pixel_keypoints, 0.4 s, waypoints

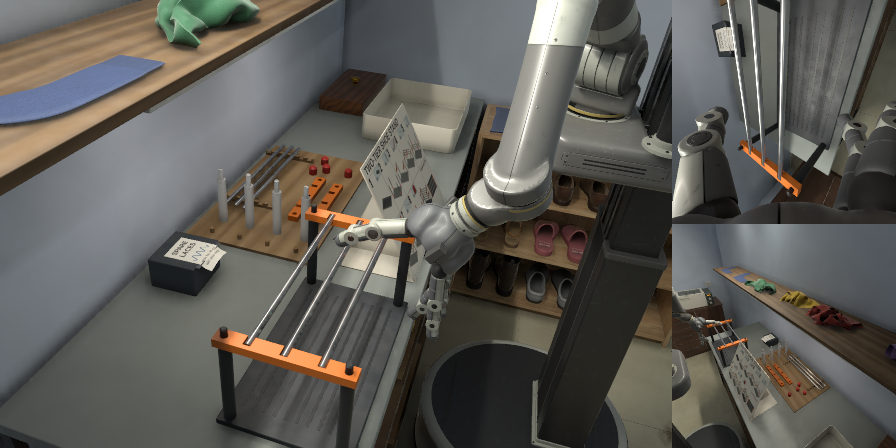R 79 85 960, -64 51 58, 69 71 14, 152, tips 0 -90 176, 30 125 157, 0 87 178, -30 123 158. Base. Camera 820, 5 -84 -54

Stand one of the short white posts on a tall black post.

R586481513509493524562587494t500516500i500500500m500479500r500501499 B500500500
